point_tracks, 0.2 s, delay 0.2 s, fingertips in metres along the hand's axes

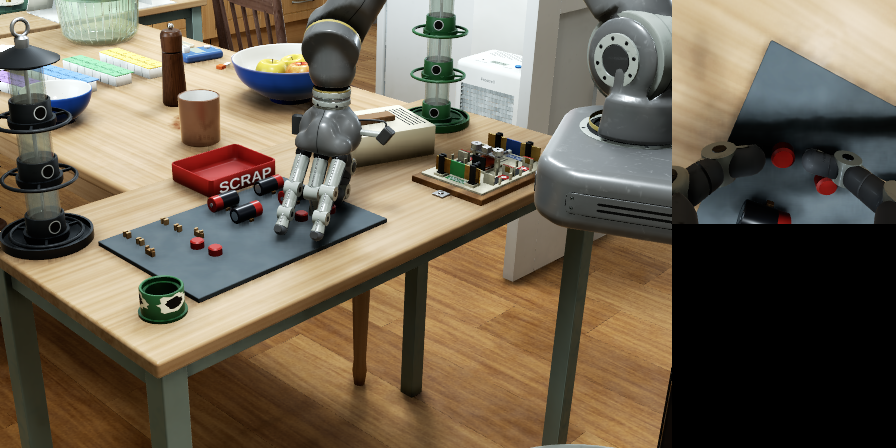R -11 -24 1557, -2 92 38, -37 35 -86, 31, tips 0 -28 158, 30 125 157, 0 26 160, -30 122 159. Base. Camera 1403, 1 -91 -42
0: (329.7, 137.8, 1.511)
1: (333.8, 203.1, 1.578)
2: (322.1, 213.6, 1.535)
3 thumb: (0.000, -0.028, 0.158)
4 index: (0.030, 0.125, 0.157)
5 middle: (0.000, 0.026, 0.160)
6 ring: (-0.030, 0.122, 0.159)
base: (0.000, 0.000, 0.000)

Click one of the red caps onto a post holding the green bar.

0: (329.7, 137.7, 1.510)
1: (332.4, 204.4, 1.573)
2: (323.6, 212.2, 1.540)
3 thumb: (0.000, -0.022, 0.158)
4 index: (0.030, 0.125, 0.158)
5 middle: (0.000, 0.018, 0.160)
6 ring: (-0.030, 0.125, 0.157)
